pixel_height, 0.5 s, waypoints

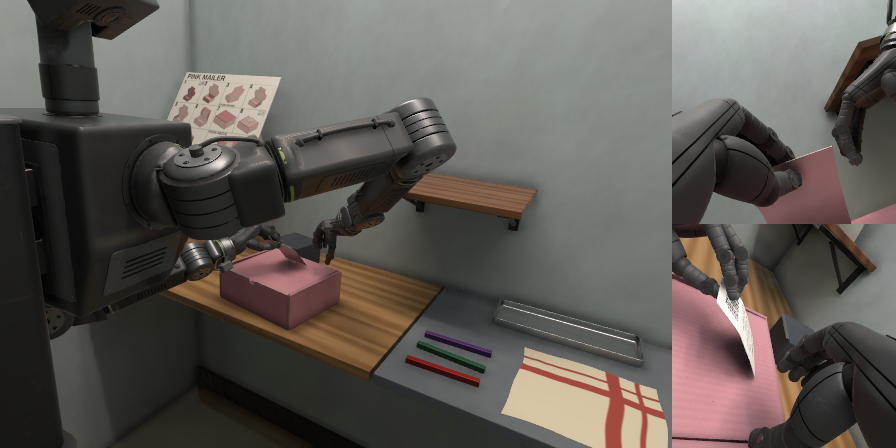R -8 375 984, -19 97 17, -44 -24 87, 52, tips 13 7 104, 18 72 106, 3 72 105, -10 72 102, -23 74 92. L -121 364 1002, 82 39 41, -21 88 -42, 0, tips 13 -35 103, 17 -43 105, 4 -45 104, -11 -46 102, -23 -42 92. Base. Camera 528, 2 29 96, 100 -7 0

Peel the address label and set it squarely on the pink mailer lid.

R321252153500500500501t500500500i500501500r500500500l500500500 L274249148500500500500t501492497i500509496m500505497r500501500l500501500 B500500500
